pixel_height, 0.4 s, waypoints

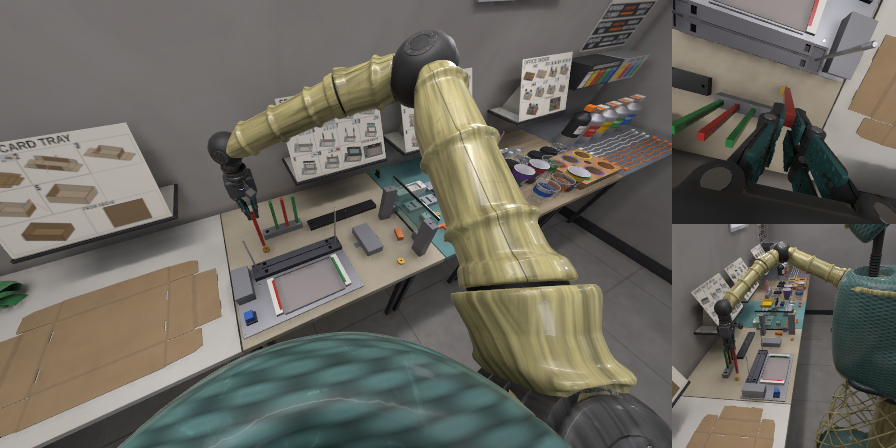R -286 535 538, -1 100 2, -91 0 -41, 11. Base. Head -11 48. Camera 761, 0 75 67, 100 0 0

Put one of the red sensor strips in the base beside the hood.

R249228213499500499490 B500500500
